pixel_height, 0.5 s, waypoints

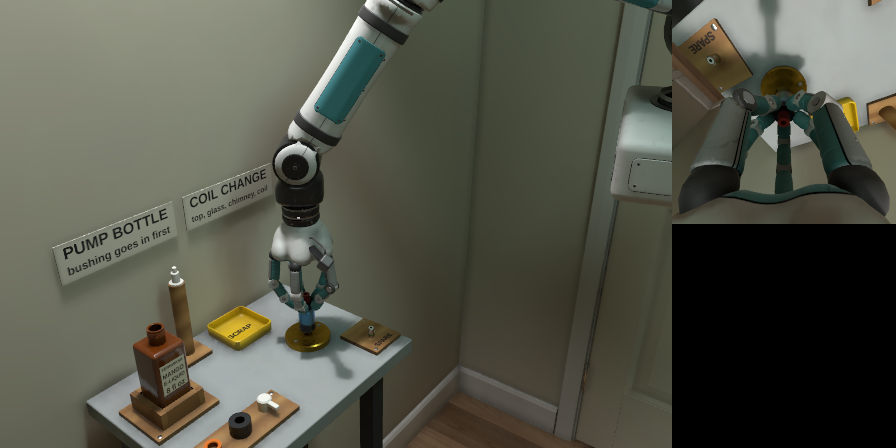R -66 560 891, 0 100 0, -86 0 50, 22, tips 0 -19 146, 17 -6 147, 12 15 146, -11 15 147, -18 -7 146. Camera 641, -1 43 90, 100 3 0

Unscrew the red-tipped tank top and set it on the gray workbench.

R304298082501380500485t500507496i487503493m493491495r508491494l510507494
